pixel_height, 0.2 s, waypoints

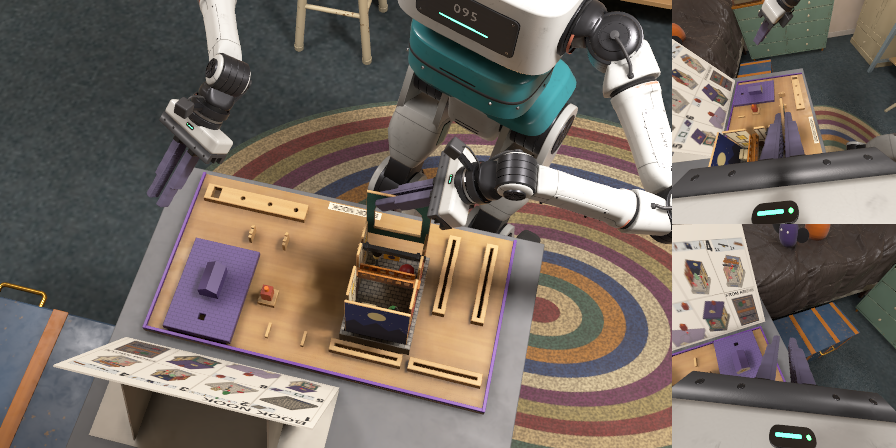R -343 1337 785, -53 67 -52, -69 0 72, 18. L 61 1309 752, -76 62 19, 24 0 97, 5. Base. Camera 1550, -2 88 48, 100 2 0

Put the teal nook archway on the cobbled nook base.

R159194213500500500500 L384212200500500500496 B500500500
